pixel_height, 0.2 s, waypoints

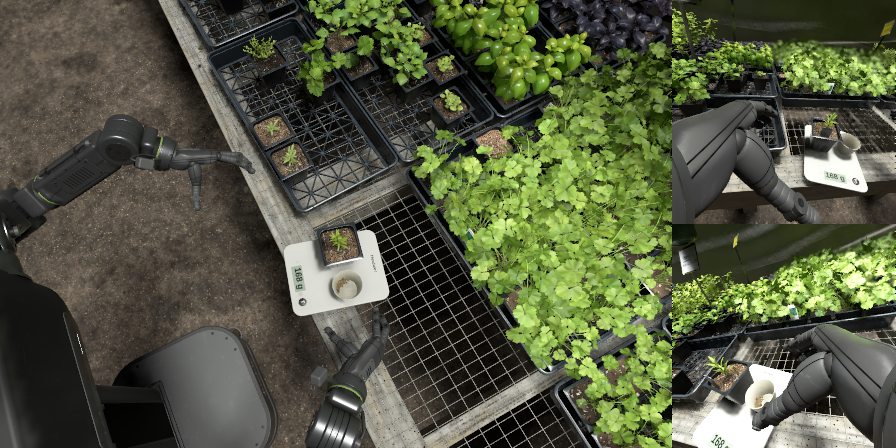R 32 835 131, -30 55 78, 94 1 35, 81, tips 13 -8 104, 18 87 105, 3 87 106, -10 87 103, -24 86 87. L -214 788 379, 47 67 -57, -78 0 -63, 81, tips 13 24 95, 18 -103 96, 3 -103 97, -10 -103 94, -24 -98 77. Camera 1007, 0 93 36, 100 0 0

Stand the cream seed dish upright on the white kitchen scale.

done
